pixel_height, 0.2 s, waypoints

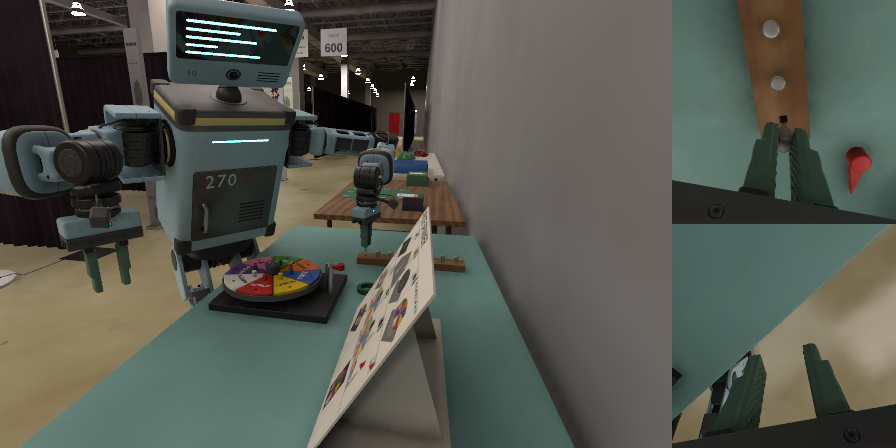R -394 265 584, 0 100 0, -68 0 -73, 32. L 95 366 1099, 0 100 0, -53 0 -85, 11. Base. Camera 433, 0 27 96, 100 0 0

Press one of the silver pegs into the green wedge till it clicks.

R111280169 L365241068500500500489 B500500500
